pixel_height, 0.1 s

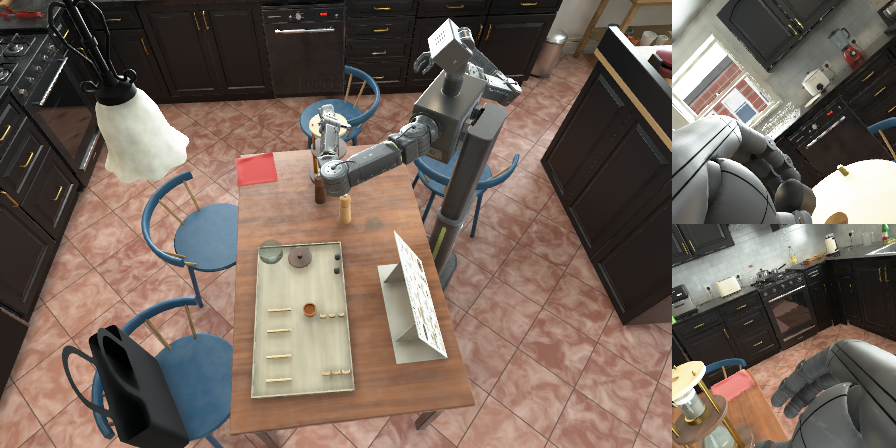R 377 1068 1619, -53 50 -68, -79 0 62, 27, tips 13 20 105, 18 59 106, 3 59 106, -11 60 102, -23 61 92. L -31 1119 1354, -4 85 52, 10 52 -85, 18, tips 13 -23 104, 20 -55 105, 5 -54 105, -8 -36 47, -18 -35 43. Base. Camera 1516, 0 81 58, 100 0 0

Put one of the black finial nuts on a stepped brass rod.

R419069448500500500500t500500500r500499500l500500500 L331104423479507499485t502489497i499506498m500505498r500499500l500500500 B500500500
